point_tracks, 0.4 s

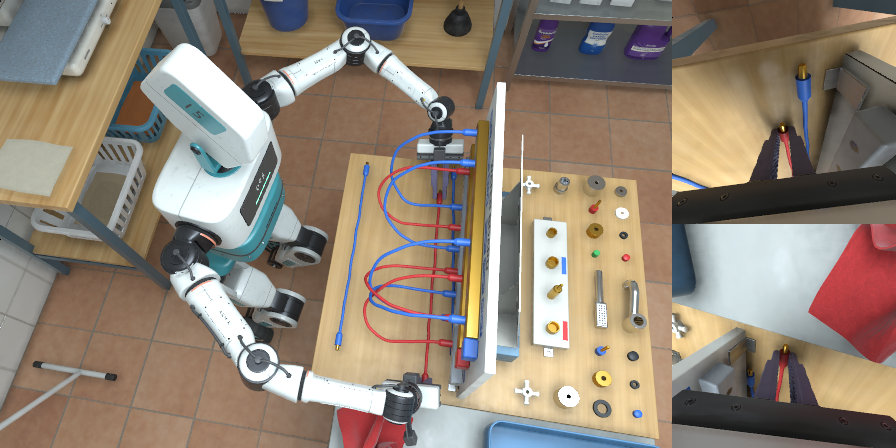R 224 404 1296, 37 11 92, -93 1 37, 16. L 310 -89 1523, 8 87 48, 96 5 -26, 16. Base. Camera 2159, -8 -43 -90
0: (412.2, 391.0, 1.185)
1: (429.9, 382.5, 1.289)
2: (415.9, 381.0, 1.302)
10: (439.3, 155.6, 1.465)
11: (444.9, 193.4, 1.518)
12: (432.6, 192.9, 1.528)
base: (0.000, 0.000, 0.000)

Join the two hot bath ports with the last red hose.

0: (403.8, 388.4, 1.172)
1: (418.9, 379.4, 1.280)
2: (411.1, 378.6, 1.287)
10: (433.6, 151.5, 1.452)
11: (436.5, 189.6, 1.508)
12: (429.7, 189.4, 1.513)
base: (0.000, 0.000, -0.001)
